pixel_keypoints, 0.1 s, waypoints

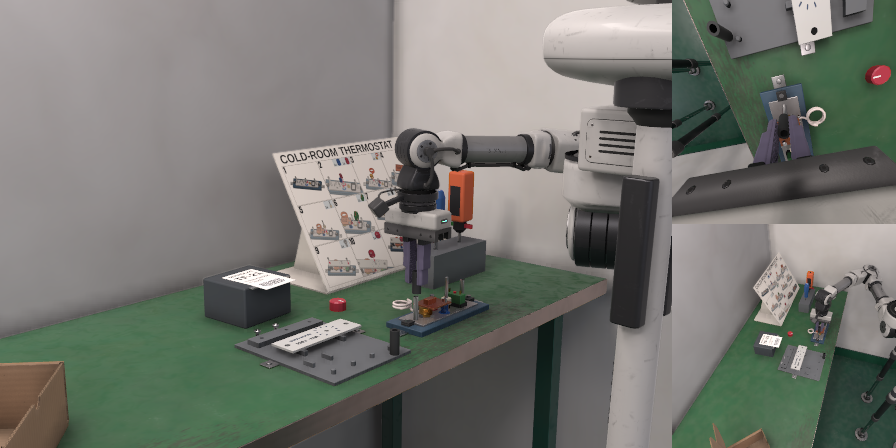R 141 92 1396, 1 98 21, -72 -14 67, 15. Base. Camera 1284, -1 -98 -21

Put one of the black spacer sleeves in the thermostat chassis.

R580482501585586502572580499 B500500500
